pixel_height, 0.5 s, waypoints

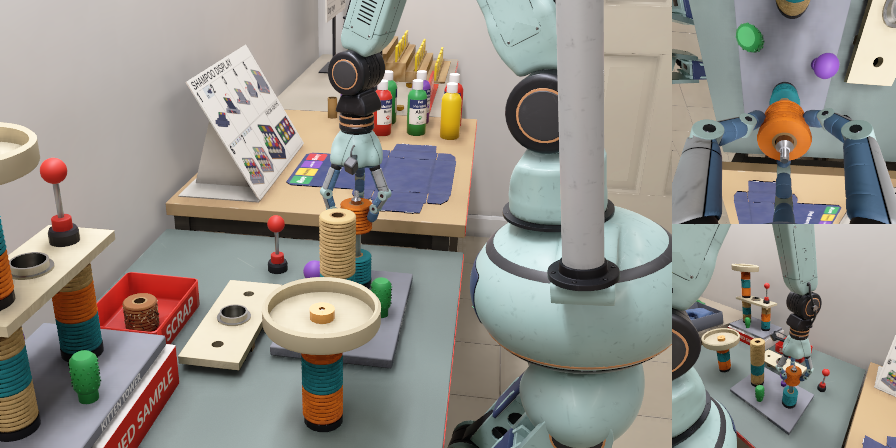R 35 534 1272, 1 100 0, -80 1 60, 50, tips 0 -32 146, 28 16 146, -29 16 146. Base. Camera 706, 0 40 92, 100 0 0

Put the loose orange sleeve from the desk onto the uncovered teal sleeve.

R355234124500500500485t500508497i489495497m513493496 B500500500
